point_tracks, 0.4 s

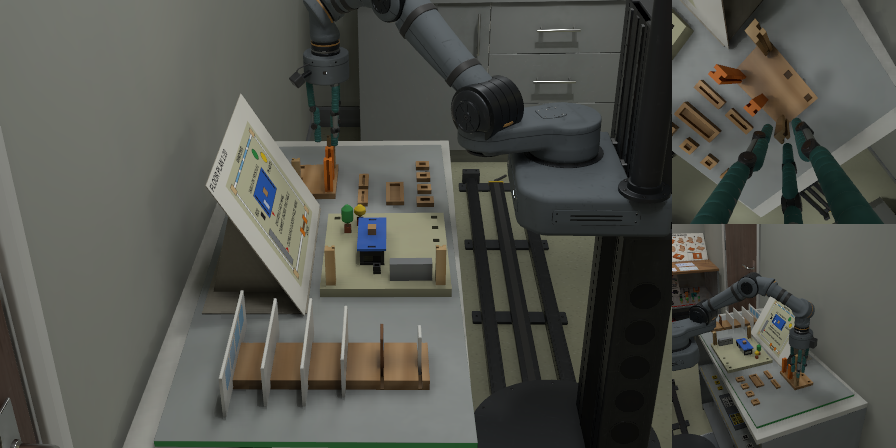R -16 -201 2128, 3 88 48, -100 1 6, 36. Base. Camera 958, -4 -87 -48
0: (326.1, 85.0, 2.070)
1: (340.4, 134.7, 2.126)
2: (316.0, 134.9, 2.129)
base: (0.000, 0.000, 0.000)

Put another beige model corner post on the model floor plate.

0: (326.5, 91.0, 2.076)
1: (340.6, 140.4, 2.133)
2: (316.3, 140.7, 2.136)
